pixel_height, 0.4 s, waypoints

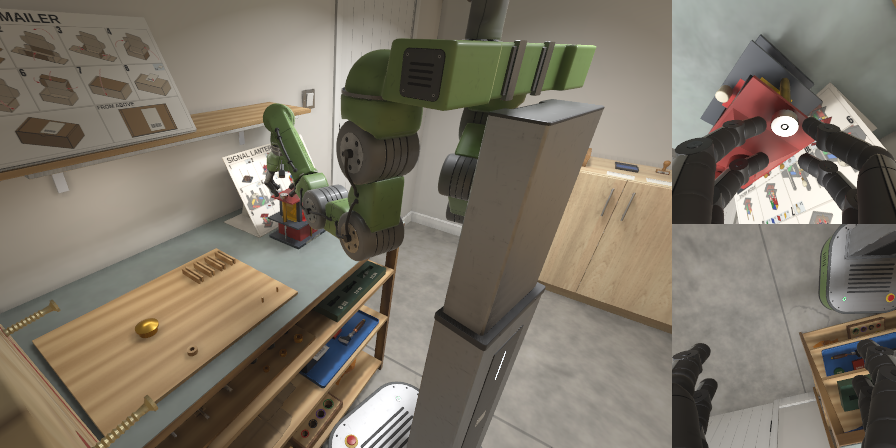R 525 546 1097, 0 100 0, -76 0 -65, 126, tips 18 -74 147, 18 74 147, -18 74 147, -18 -74 147. L -157 443 1045, -3 96 29, -100 0 -9, 31, tips 19 24 147, 18 -24 147, -18 -22 146, -18 22 146. Base. Camera 635, 1 48 88, 100 -3 0

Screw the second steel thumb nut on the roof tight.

R477215089i500500500m500500500 L279189192500394500500t500500500i500500500m500498500r500501500 B500500500
